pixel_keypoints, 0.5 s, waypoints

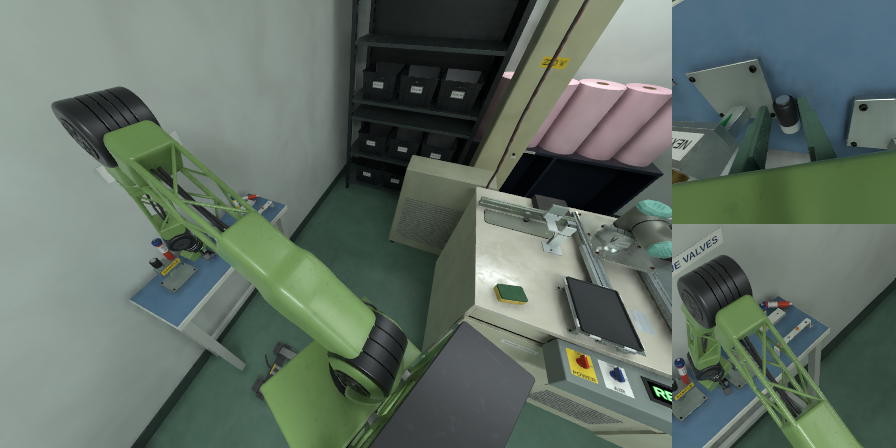R -586 140 1041, -1 41 91, -38 84 -38, 35. Base. Camera 877, 0 -69 -73

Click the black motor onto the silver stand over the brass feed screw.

R361533515378537514372552514
